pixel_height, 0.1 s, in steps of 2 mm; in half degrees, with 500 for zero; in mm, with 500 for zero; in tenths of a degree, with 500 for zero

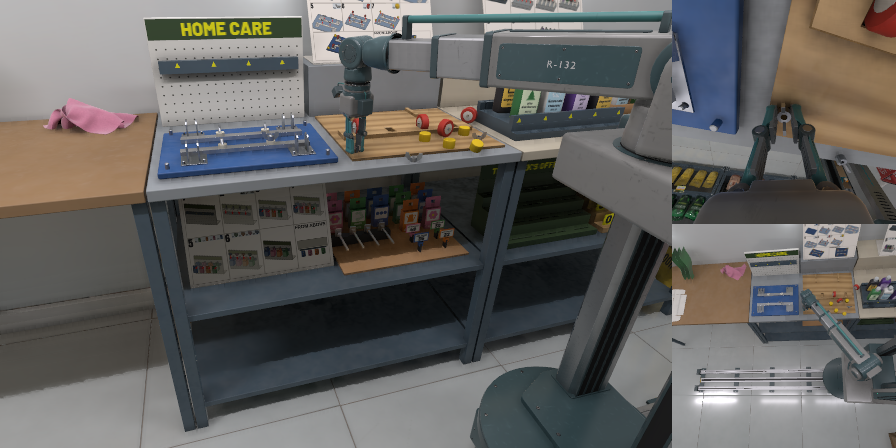R 54 379 1092, 0 100 0, 84 0 54, 17. Base. Camera 1202, 1 49 87, 100 -1 0

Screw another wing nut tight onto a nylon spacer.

R354138422500492500483 B500500500
